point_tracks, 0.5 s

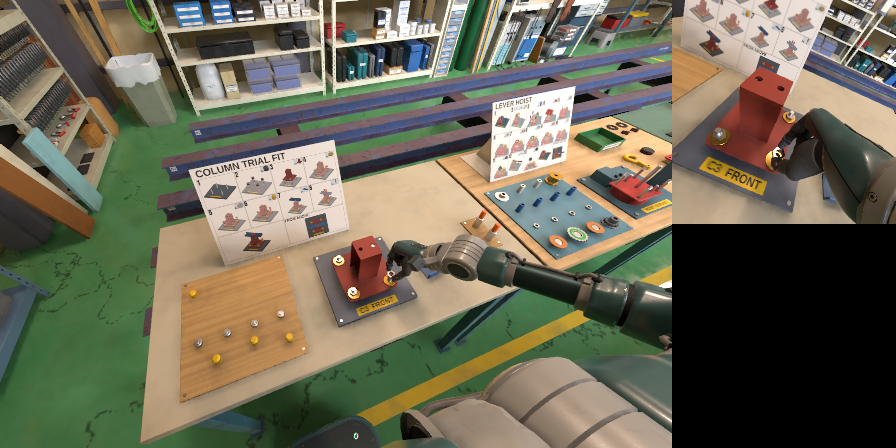R 152 128 698, -30 70 65, -34 -72 61, 8, tips 16 29 125, 16 58 126, 7 44 67, -10 42 59, -21 40 54. Base. Head -20 49. Camera 1557, 0 -65 -76
0: (412.9, 241.6, 0.620)
1: (393.5, 274.7, 0.690)
2: (388.6, 266.2, 0.707)
3: (0.016, 0.029, 0.125)
4: (0.016, 0.058, 0.126)
5: (0.007, 0.044, 0.067)
6: (-0.010, 0.042, 0.059)
7: (-0.021, 0.040, 0.054)
base: (0.000, 0.000, 0.000)
head: (-0.349, 0.859)

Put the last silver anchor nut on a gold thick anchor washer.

0: (411.1, 245.9, 0.634)
1: (391.6, 276.6, 0.706)
2: (388.1, 270.6, 0.719)
3: (0.016, 0.036, 0.124)
4: (0.017, 0.052, 0.124)
5: (0.007, 0.044, 0.066)
6: (-0.010, 0.042, 0.060)
7: (-0.021, 0.041, 0.053)
